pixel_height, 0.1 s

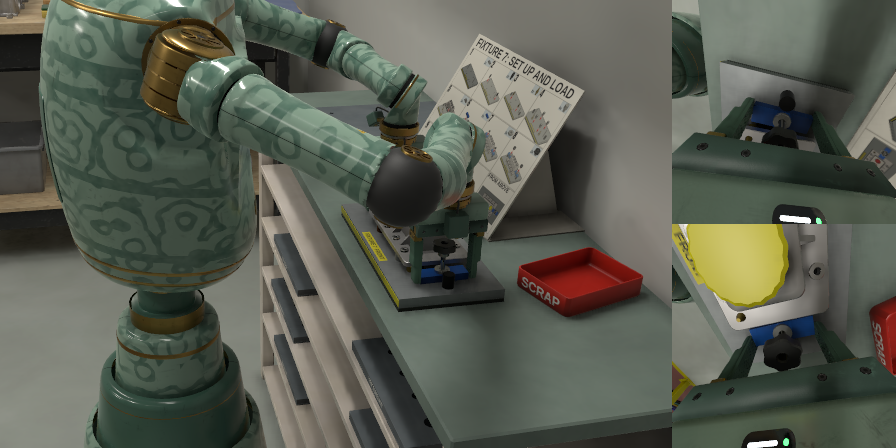R 185 652 1247, 1 100 0, 97 -1 24, 79. L 122 653 1514, -2 100 0, 97 2 24, 80. Base. Camera 691, 1 42 91, 100 -3 0

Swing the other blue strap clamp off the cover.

R443271038500500500491 L393202037500500500490 B500500500
